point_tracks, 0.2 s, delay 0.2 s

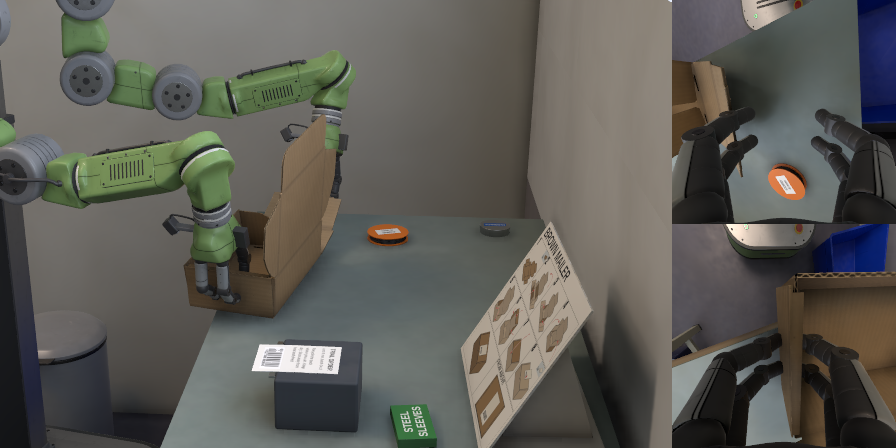R -177 112 1695, 8 81 58, 32 -57 76, 3, tips 18 -7 144, 18 12 145, -18 12 145, -18 -7 143. L -40 -49 2060, -13 99 -2, 31 6 95, 66, tips 18 42 146, 18 -40 147, -18 -39 146, -18 42 146. Base. Camera 1519, 0 -94 -35
0: (215.2, 232.2, 1.625)
1: (223.5, 295.9, 1.686)
2: (229.1, 287.1, 1.704)
3: (0.018, -0.007, 0.144)
4: (0.018, 0.012, 0.145)
5: (-0.018, 0.012, 0.145)
6: (-0.018, -0.007, 0.143)
10: (322.7, 138.6, 2.062)
11: (321.7, 200.1, 2.101)
12: (307.6, 196.7, 2.019)
13: (0.018, 0.042, 0.146)
14: (0.018, -0.040, 0.147)
15: (-0.018, -0.039, 0.146)
16: (-0.018, 0.042, 0.146)
base: (0.000, 0.000, 0.000)

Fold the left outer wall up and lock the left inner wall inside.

0: (223.6, 222.7, 1.652)
1: (226.0, 292.1, 1.693)
2: (231.0, 286.5, 1.710)
3: (0.018, 0.011, 0.134)
4: (0.018, -0.019, 0.126)
5: (-0.018, -0.019, 0.127)
6: (-0.018, 0.021, 0.126)
10: (318.3, 139.0, 2.035)
11: (319.0, 200.2, 2.083)
12: (303.6, 199.5, 1.997)
14: (0.018, -0.044, 0.147)
15: (-0.018, -0.044, 0.146)
